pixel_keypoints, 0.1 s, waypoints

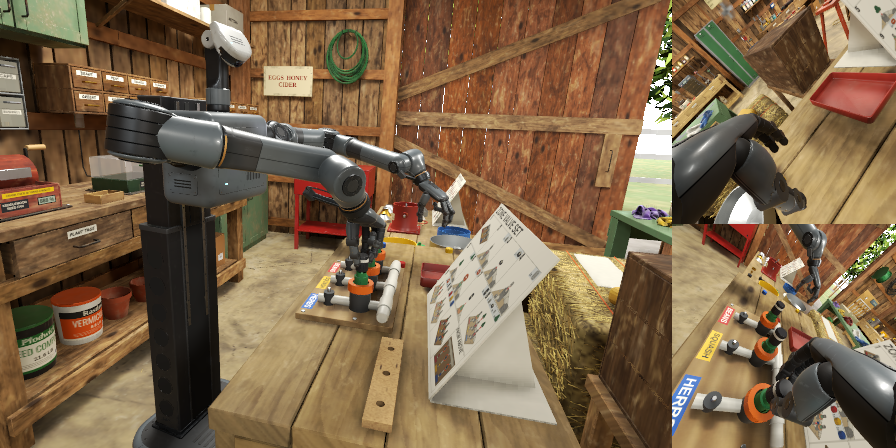R 60 76 884, -1 97 25, 60 -20 78, 21, tips 17 26 123, 25 64 125, 6 64 124, -13 42 56. L 333 -14 1331, -4 97 26, -85 -17 50, 70, tips 17 -3 124, 27 -90 125, 6 -90 125, -13 -40 67. Base. Camera 431, 4 -97 -25

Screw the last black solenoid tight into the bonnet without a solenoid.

R526472501521550510530547490t501514497i499494498m500495498r500500501 L599441500582489502610497498t501501500i500500500m500499500r500500499 B500500500
